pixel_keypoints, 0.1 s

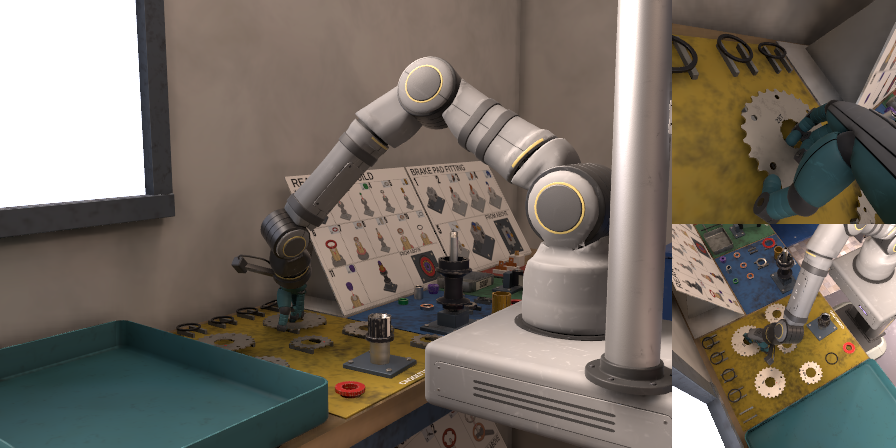R -85 186 1188, -11 98 15, 26 -11 96, 22, tips 13 15 90, 14 63 91, 5 37 62. Camera 1147, -1 -99 -13

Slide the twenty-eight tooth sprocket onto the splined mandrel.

R458557500448658502454650498t500502500i501496499m500500497
